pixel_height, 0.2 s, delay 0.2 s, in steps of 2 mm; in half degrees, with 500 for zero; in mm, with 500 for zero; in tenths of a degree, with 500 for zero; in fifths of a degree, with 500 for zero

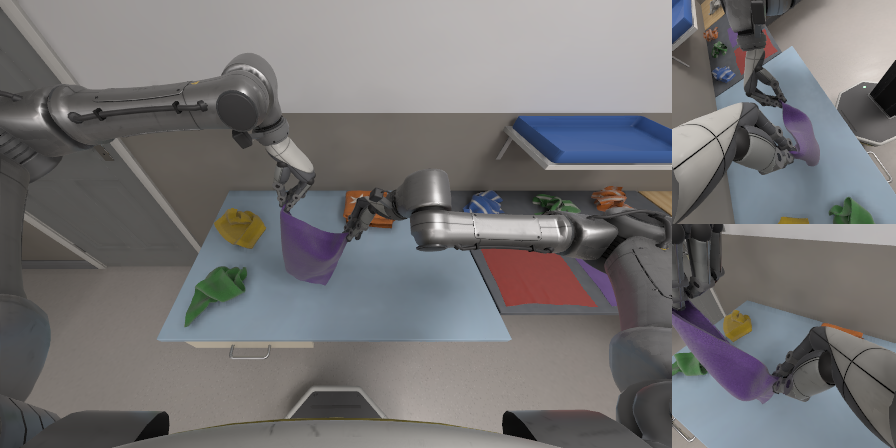R 36 454 372, -48 84 -24, -17 18 97, 0, tips 17 41 135, 26 55 136, 8 55 136, -11 51 131. L -117 349 378, -41 91 -7, -90 -41 -10, 0, tips 18 -49 134, 27 -57 137, 6 -46 132, -12 -51 131. Base. Head 0 48. Camera 1499, 0 75 67, 100 0 0

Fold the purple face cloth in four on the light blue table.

R355231529498500490500t506545475i493474487m497486492r500500500 L284205572498471499500t505463478i491528487m499507495r500499500 B500500500
